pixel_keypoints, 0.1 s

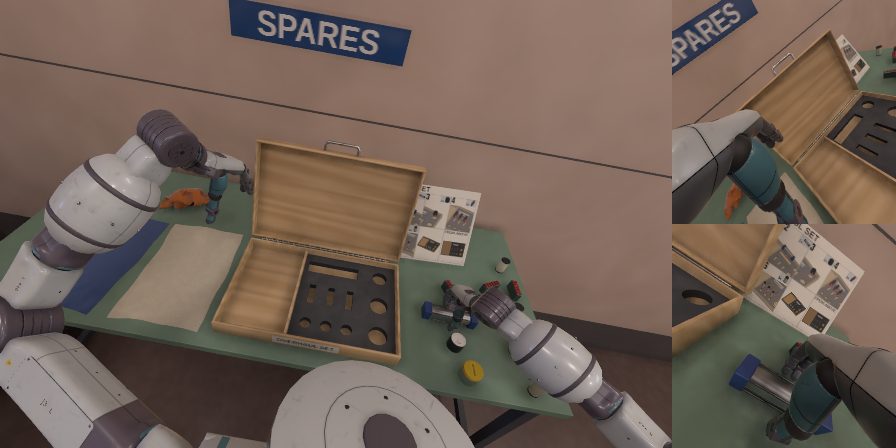R 387 304 1081, -13 73 67, 17 -65 74, 77, tips 22 9 153, 30 107 155, 6 106 154. L -274 -57 824, -13 73 68, -44 57 -70, 119, tips 21 14 152, 30 -130 154, 6 -130 154. Base. Camera 928, 13 -73 -67

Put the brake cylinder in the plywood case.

R626601500613653497611612504t500500500i500500500m500501500 L389406500t500500500 B500500500
